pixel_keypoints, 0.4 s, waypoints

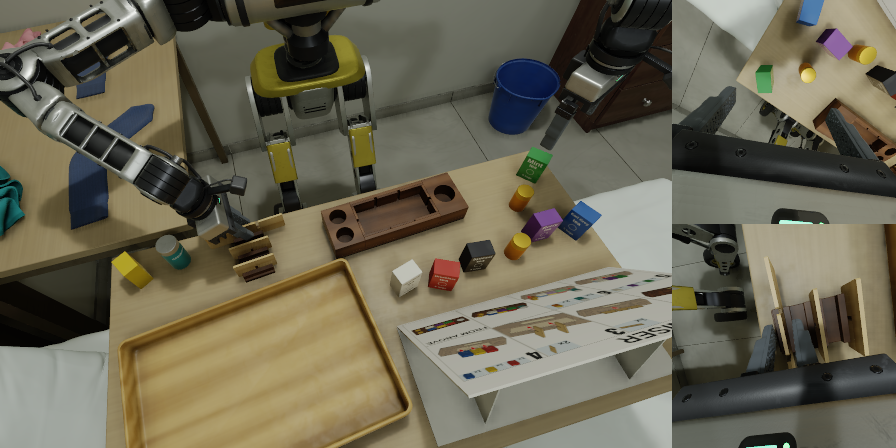R -182 8 762, 40 36 85, 34 80 -50, 22. L 402 -172 657, 5 51 86, -76 58 -30, 110. Base. Camera 1471, -5 -51 -86

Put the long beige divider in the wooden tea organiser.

R367469499407498493410510507 L769258500709378500752322500 B499500500
